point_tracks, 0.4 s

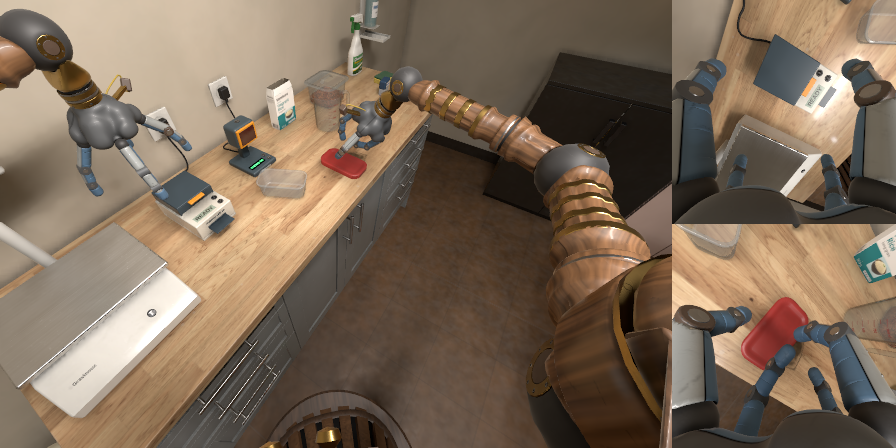R 51 -274 952, -46 29 84, 55 -65 52, 125, tips 0 -73 179, 33 0 179, 0 72 179, 8 0 163. L -470 -141 681, 1 52 85, 76 -56 34, 195, tips 0 110 179, 110 0 179, 0 -110 179, -110 0 179. Camera 686, 0 -62 -78
0: (369.6, 121.7, 0.852)
1: (338.4, 153.8, 0.914)
2: (360.5, 132.5, 0.990)
3: (0.000, -0.073, 0.179)
4: (0.033, 0.000, 0.179)
5: (0.000, 0.072, 0.179)
6: (0.008, 0.000, 0.163)
10: (108.0, 125.0, 0.579)
11: (183.9, 144.9, 0.718)
12: (96.3, 188.2, 0.645)
13: (0.000, 0.110, 0.179)
14: (0.110, 0.000, 0.179)
15: (0.000, -0.110, 0.179)
16: (-0.110, 0.000, 0.179)

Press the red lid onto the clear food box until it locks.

0: (364.3, 133.5, 0.899)
1: (334.8, 163.1, 0.961)
2: (356.1, 142.3, 1.037)
3: (0.000, -0.072, 0.179)
4: (0.032, 0.000, 0.179)
10: (108.1, 125.0, 0.579)
11: (183.9, 144.9, 0.718)
12: (96.3, 188.2, 0.645)
